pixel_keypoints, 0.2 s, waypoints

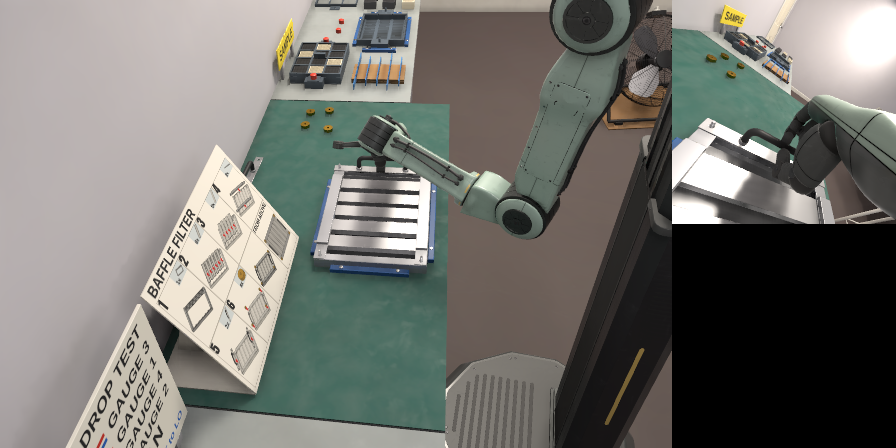R 124 -160 1531, 10 57 82, 24 -81 53, 1, tips 22 40 128, 25 67 131, 8 54 76, -13 52 67. Base. Camera 976, -6 -74 -67

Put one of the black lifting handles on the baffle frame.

R545359500546413499548401501t500500500i500500500m500500500r500500500 B501500500
